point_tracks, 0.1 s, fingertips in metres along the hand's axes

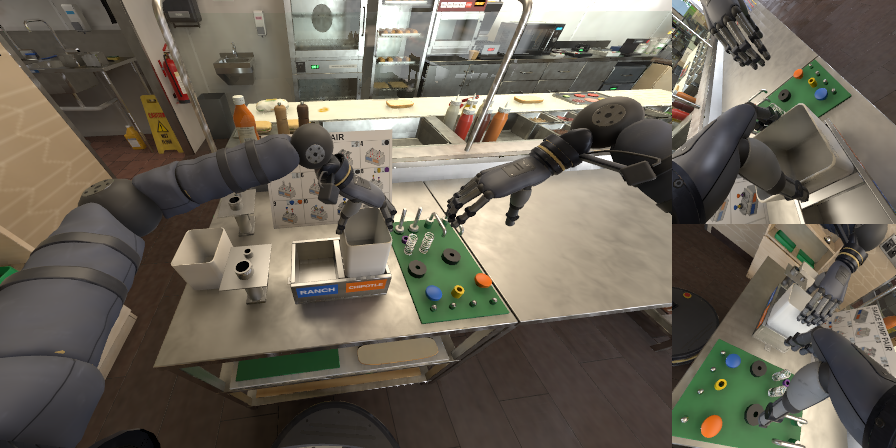R 309 -6 472, 0 71 70, -100 0 0, 96, tips 15 -12 123, 21 106 124, 4 106 125, -13 107 122, -28 104 102. L 66 9 515, 1 71 70, -99 8 -8, 96, tips 15 11 123, 21 -105 124, 4 -102 126, -12 -102 122, -28 -107 100. Base. Camera 562, 0 -71 -71
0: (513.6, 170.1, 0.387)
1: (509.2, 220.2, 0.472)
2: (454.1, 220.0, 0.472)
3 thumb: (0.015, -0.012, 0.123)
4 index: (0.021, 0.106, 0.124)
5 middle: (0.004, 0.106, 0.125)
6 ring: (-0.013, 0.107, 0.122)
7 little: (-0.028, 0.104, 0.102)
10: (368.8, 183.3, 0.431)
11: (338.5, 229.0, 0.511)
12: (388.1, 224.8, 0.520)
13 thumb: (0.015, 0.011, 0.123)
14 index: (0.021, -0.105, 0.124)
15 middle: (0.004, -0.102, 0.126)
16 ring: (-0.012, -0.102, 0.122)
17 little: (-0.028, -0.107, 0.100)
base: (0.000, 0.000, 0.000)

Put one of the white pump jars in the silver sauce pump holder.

10: (368.7, 184.8, 0.433)
11: (341.0, 229.9, 0.513)
12: (385.6, 226.1, 0.521)
13 thumb: (0.014, -0.007, 0.126)
14 index: (0.021, -0.095, 0.127)
15 middle: (0.003, -0.096, 0.126)
16 ring: (-0.012, -0.098, 0.122)
17 little: (-0.028, -0.106, 0.100)
